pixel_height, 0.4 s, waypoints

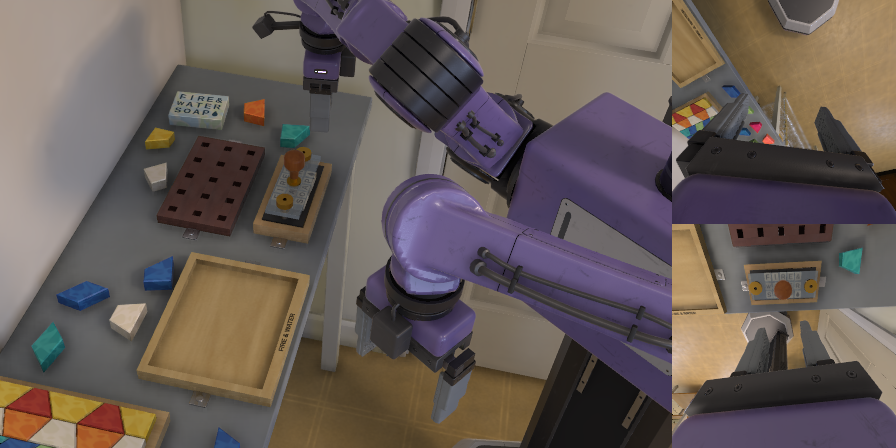R 16 774 997, 0 100 0, 7 0 100, 45. L 104 694 479, 0 100 0, 68 0 -73, 94. Camera 973, 4 71 70, 100 -5 0

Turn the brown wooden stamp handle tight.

done
